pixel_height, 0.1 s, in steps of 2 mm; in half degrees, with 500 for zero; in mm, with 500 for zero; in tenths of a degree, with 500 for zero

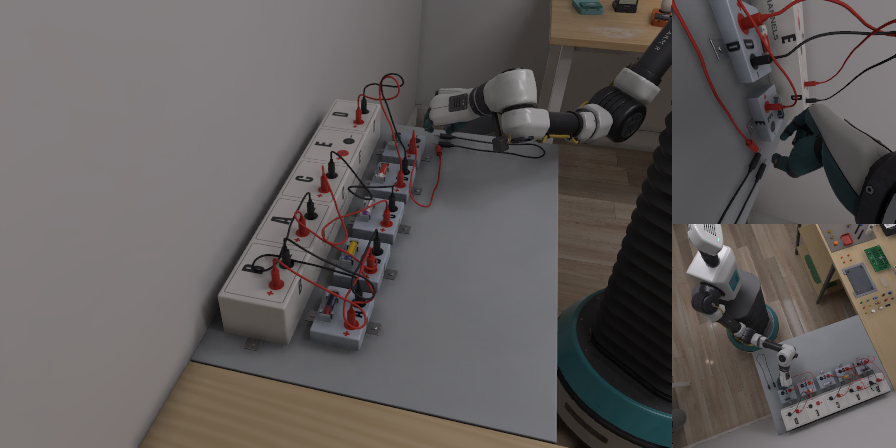R 216 690 1184, -4 77 64, -100 -8 3, 14, tips 15 27 124, 15 66 126, 6 44 74, -10 41 66, -21 39 60. Base. Camera 1576, -1 63 78, 100 2 0

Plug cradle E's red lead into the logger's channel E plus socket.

R439137433510496491499t500499500i500500500m500500499r500500499l500500500 B500500500
